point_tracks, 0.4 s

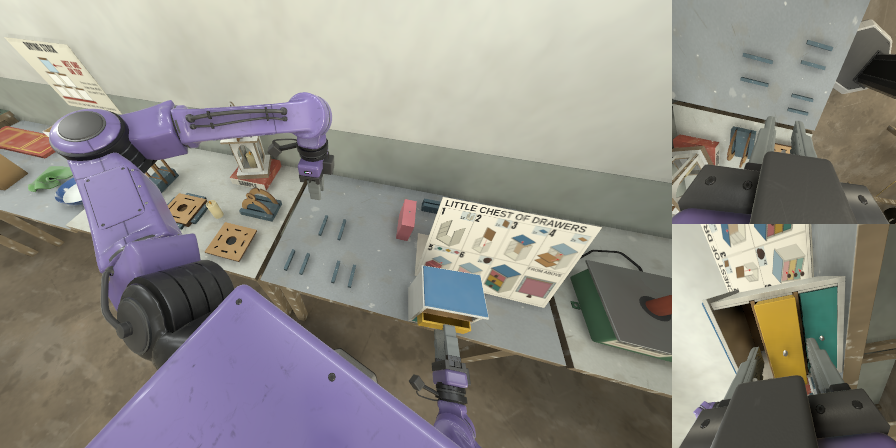R 302 302 624, 17 -80 58, 0 59 81, 58. L -51 -90 610, 0 58 82, -21 80 -56, 24. Base. Camera 771, 0 -58 -81
0: (448.5, 383.8, 0.554)
1: (449.2, 328.7, 0.592)
2: (438.1, 334.2, 0.656)
10: (312.4, 153.2, 0.512)
11: (314.1, 195.7, 0.597)
12: (318.3, 184.2, 0.622)
base: (0.000, 0.000, 0.000)

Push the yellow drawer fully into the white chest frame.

0: (448.8, 388.4, 0.549)
1: (449.6, 332.6, 0.587)
2: (438.3, 337.7, 0.650)
10: (312.5, 153.2, 0.511)
11: (314.2, 195.7, 0.597)
12: (318.3, 184.2, 0.622)
